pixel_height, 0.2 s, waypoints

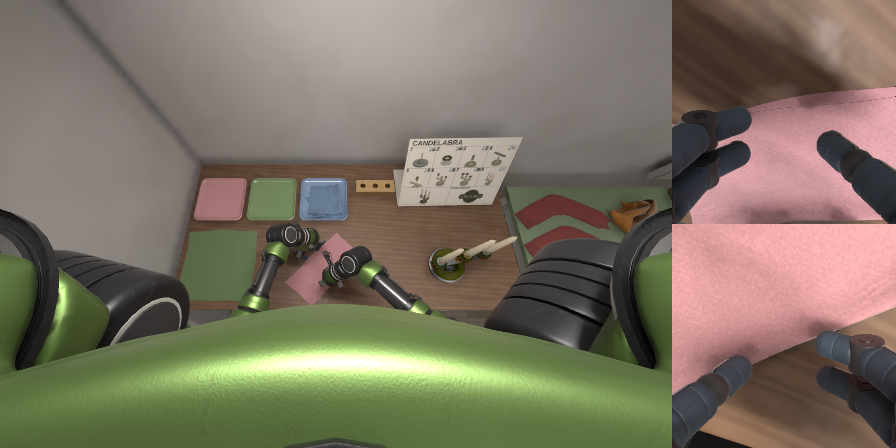R -5 935 151, -1 99 11, 87 -5 49, 38, tips 0 -28 145, 12 27 147, -12 27 146. L -100 936 247, 1 99 -11, 87 5 49, 39, tips 0 29 146, 12 -27 146, -12 -27 146. Base. Head 0 69. Camera 997, 0 93 36, 100 0 0

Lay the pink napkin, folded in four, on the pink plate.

R331274043502500502501t500500500i500500500m500500500 L312254042498500498501t500500500i500500500m500500500 B500500500
